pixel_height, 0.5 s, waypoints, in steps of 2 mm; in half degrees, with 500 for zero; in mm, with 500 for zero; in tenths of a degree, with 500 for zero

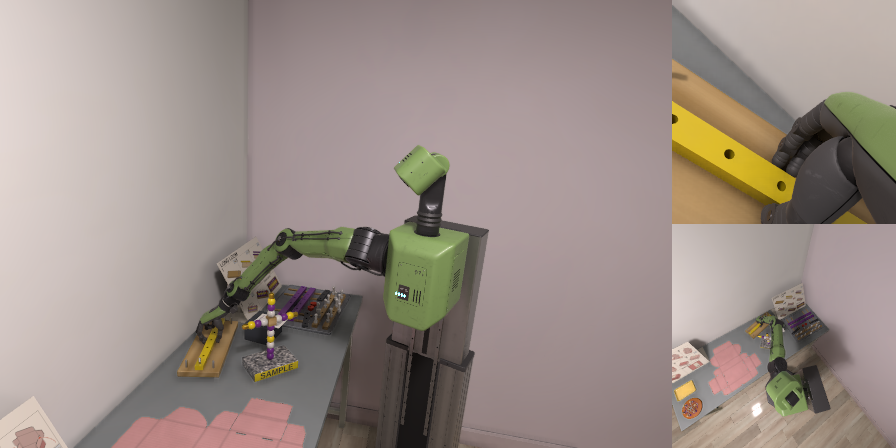R -422 853 1369, 1 100 -1, -100 1 -4, 33, tips 14 23 125, 23 71 126, 6 70 125, -10 42 60. Base. Camera 895, 2 26 96, 100 -6 0

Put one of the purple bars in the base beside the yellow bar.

R209317065500500499501t500500500i500500500m500500500r500499506 B500500500
